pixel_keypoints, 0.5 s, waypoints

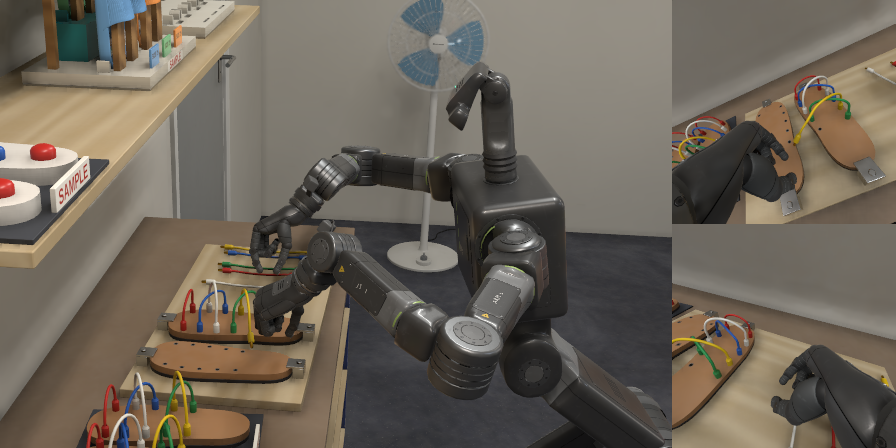R -141 91 2002, -7 99 -11, -99 -6 8, 9, tips 15 29 124, 15 64 125, 6 43 75, -10 40 66, -22 39 59. L -103 192 1730, 2 79 61, 100 1 -4, 10, tips 15 -29 124, 15 -64 125, 7 -44 74, -10 -41 66, -21 -39 60. Base. Camera 911, 3 -93 -37

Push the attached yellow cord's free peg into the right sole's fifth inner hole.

R436478500439564500425563500t500500500i500500500m500500500r500500500l500500499 L424545539438640511418642508t500500500i500500500m500500499r500500500l500500500
